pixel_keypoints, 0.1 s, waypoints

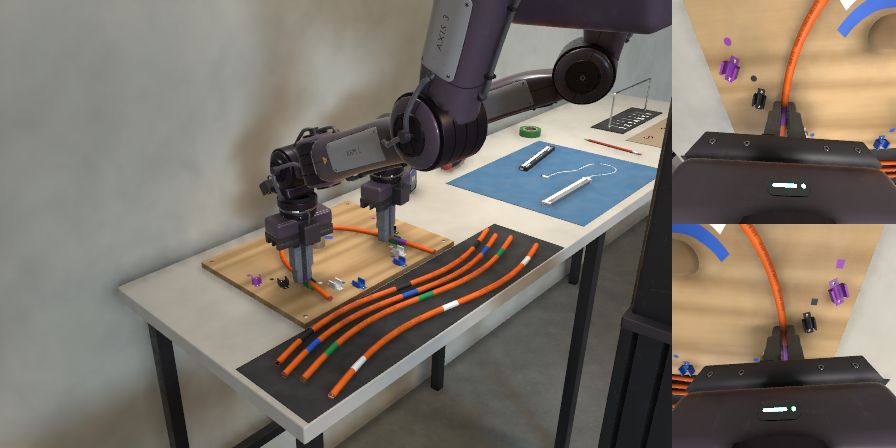R 100 20 1298, 3 90 43, 61 -36 71, 8. L -61 89 1159, 3 90 43, 82 -27 50, 8. Base. Camera 1385, -3 -90 -43

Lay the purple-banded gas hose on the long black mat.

R550427498546513501551508497 L462479498470568497461572500 B500500500
